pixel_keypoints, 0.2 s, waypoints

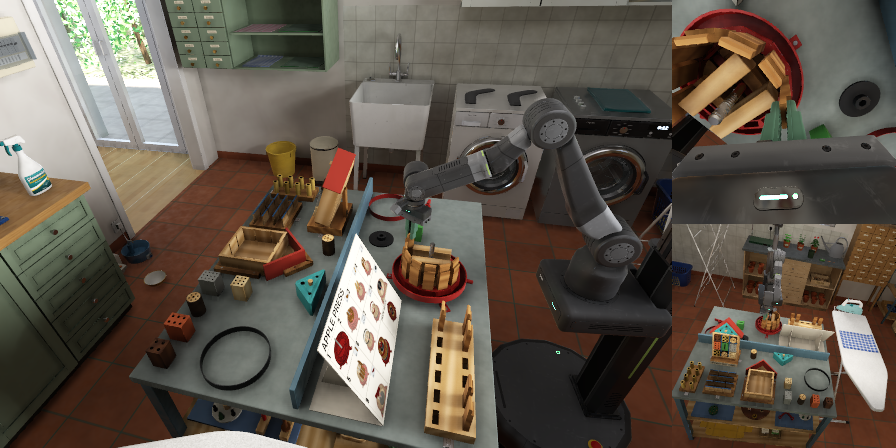R 252 35 1306, 4 80 59, -71 -40 58, 7. Base. Camera 979, -4 -81 -59

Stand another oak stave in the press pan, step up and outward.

R576472503575517504571514500
